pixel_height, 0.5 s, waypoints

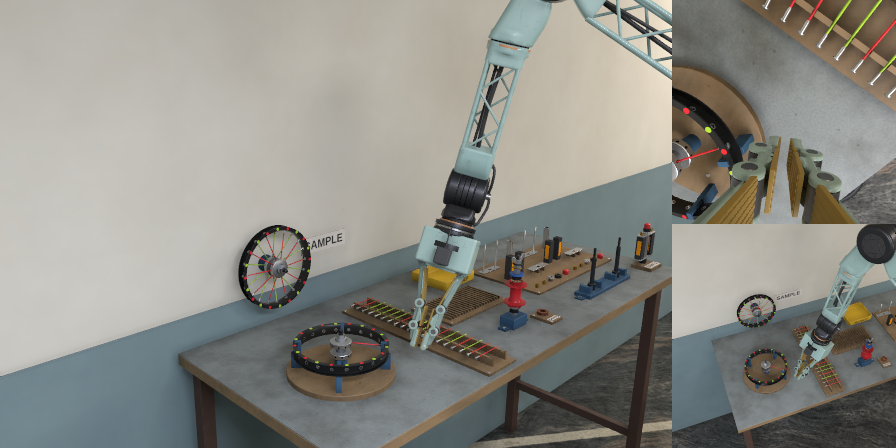R 185 651 1349, -29 93 -24, 91 19 -38, 10. Base. Camera 733, 0 28 96, 100 0 0

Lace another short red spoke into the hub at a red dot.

R432339079512415503500 B500500500
